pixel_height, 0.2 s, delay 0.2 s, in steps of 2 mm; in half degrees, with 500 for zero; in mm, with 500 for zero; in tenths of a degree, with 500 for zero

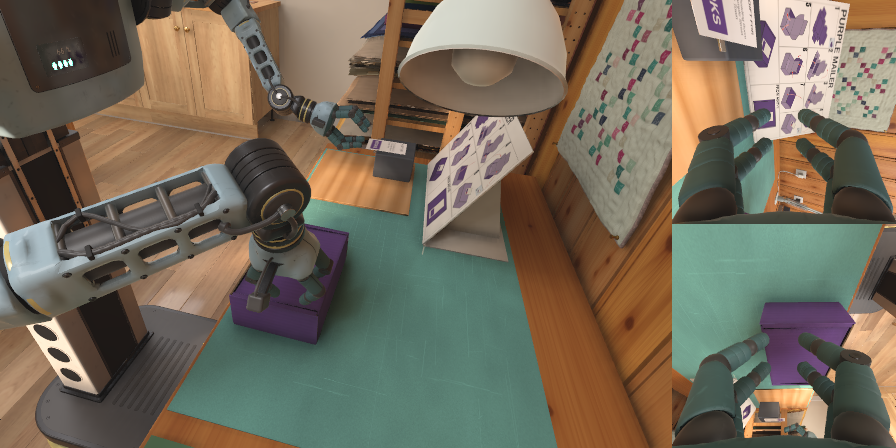R -35 397 390, 8 94 33, -97 0 24, 29, tips 19 -23 131, 19 23 131, -19 23 131, -19 -23 131. L 92 379 915, 94 24 -24, 23 -97 -6, 27, tips 19 22 131, 19 -22 131, -19 -22 131, -19 22 131. Base. Camera 1246, 4 59 81, 100 -7 0

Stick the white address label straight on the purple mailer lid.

R292282425500500500501t500500500i500500500m500500500r500500500 L360117432500500500501t500500500i500500500m500500500r500500500
